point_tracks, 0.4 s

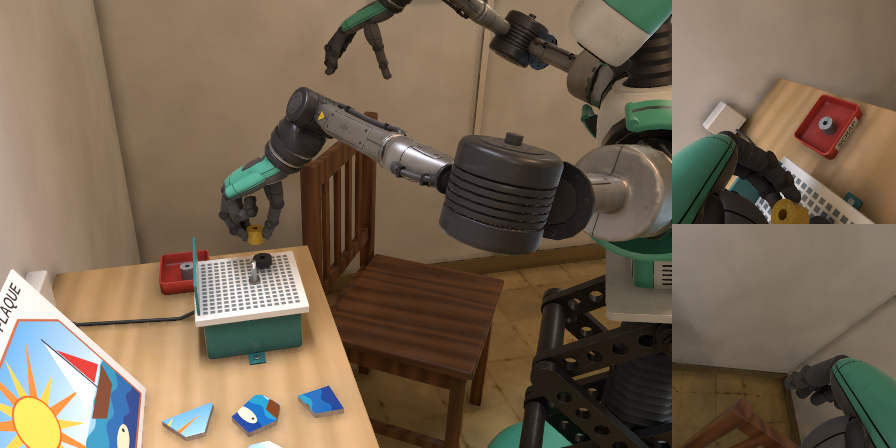R 43 -299 1203, 1 88 47, -93 -16 32, 96, tips 15 -12 123, 21 106 124, 4 106 125, -13 107 122, -28 104 102. L -123 9 941, 1 89 46, 98 9 -19, 16, tips 15 -30 124, 24 -61 125, 6 -62 125, -10 -41 57, -22 -41 51. Camera 593, -1 -88 -47
0: (357.3, 5.3, 1.147)
1: (385.3, 72.2, 1.184)
2: (329.2, 67.5, 1.221)
3: (0.015, -0.012, 0.123)
4: (0.021, 0.106, 0.124)
5: (0.004, 0.106, 0.125)
6: (-0.013, 0.107, 0.122)
7: (-0.028, 0.104, 0.102)
10: (248.9, 155.5, 0.885)
11: (265.9, 230.1, 0.938)
12: (243.5, 227.9, 0.945)
13: (0.015, -0.030, 0.124)
14: (0.024, -0.061, 0.125)
15: (0.006, -0.062, 0.125)
16: (-0.010, -0.041, 0.057)
17: (-0.022, -0.041, 0.051)

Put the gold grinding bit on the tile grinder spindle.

0: (357.2, 5.0, 1.147)
1: (385.1, 71.9, 1.184)
2: (329.0, 67.2, 1.222)
10: (243.7, 167.0, 0.847)
11: (256.9, 243.6, 0.901)
12: (243.3, 242.3, 0.905)
13: (0.016, -0.047, 0.119)
14: (0.022, -0.053, 0.123)
15: (0.006, -0.051, 0.121)
16: (-0.011, -0.043, 0.056)
17: (-0.021, -0.041, 0.051)
